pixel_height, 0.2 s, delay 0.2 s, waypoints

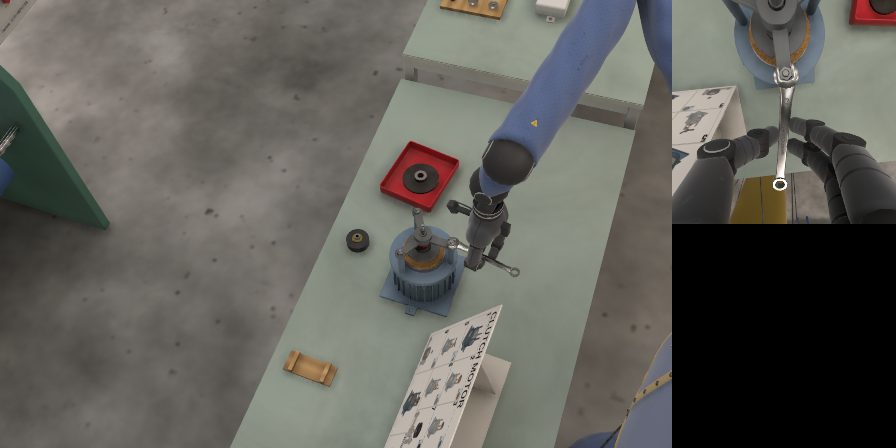R 163 1490 856, 1 100 0, 55 0 83, 8, tips 0 -17 176, 15 14 178, -15 14 178. Base. Camera 1700, -9 84 54, 99 11 0

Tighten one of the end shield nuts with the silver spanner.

R474263209500543500492t500513495i500488495m500489496 B500500500
